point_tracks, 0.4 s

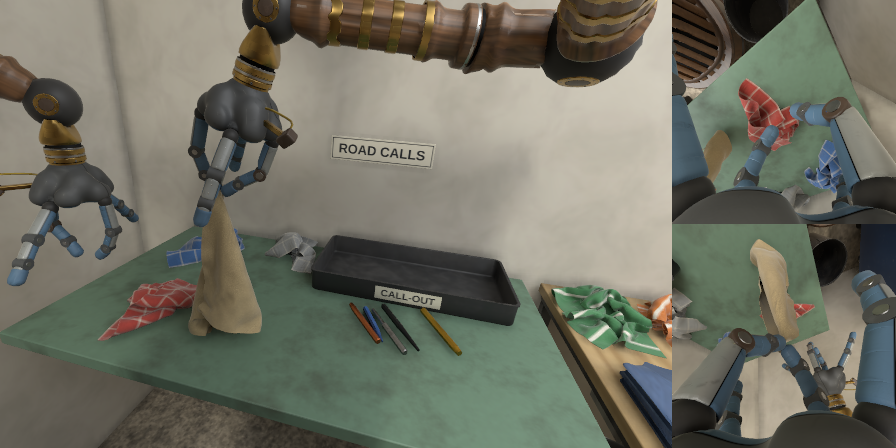R -200 -66 583, -40 82 42, -92 -32 -24, 0, tips 0 -10 175, 115 0 177, 0 8 174, -116 0 177. L -506 53 683, -5 93 36, -100 -8 6, 29, tips 0 25 179, 146 0 157, 0 -24 179, -146 0 157. Base. Camera 485, 6 -93 -36
0: (239.3, 120.4, 0.532)
1: (226.0, 187.4, 0.585)
2: (214.5, 183.4, 0.580)
3: (0.000, -0.010, 0.175)
4: (0.115, 0.000, 0.177)
5: (0.000, 0.008, 0.174)
6: (-0.116, 0.000, 0.177)
10: (74.0, 192.3, 0.640)
11: (76.1, 247.9, 0.685)
12: (99.1, 249.9, 0.682)
13: (0.000, 0.025, 0.179)
14: (0.146, 0.000, 0.157)
15: (0.000, -0.024, 0.179)
16: (-0.146, 0.000, 0.157)
base: (0.000, 0.000, 0.000)

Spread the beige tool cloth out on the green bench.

0: (253.5, 142.5, 0.533)
1: (241.3, 208.6, 0.585)
2: (229.9, 205.1, 0.580)
3: (0.000, -0.006, 0.173)
5: (0.000, 0.003, 0.171)
10: (74.0, 192.4, 0.640)
11: (76.0, 247.9, 0.685)
12: (99.0, 249.9, 0.682)
13: (0.000, 0.024, 0.179)
15: (0.000, -0.025, 0.179)
16: (-0.147, 0.000, 0.157)
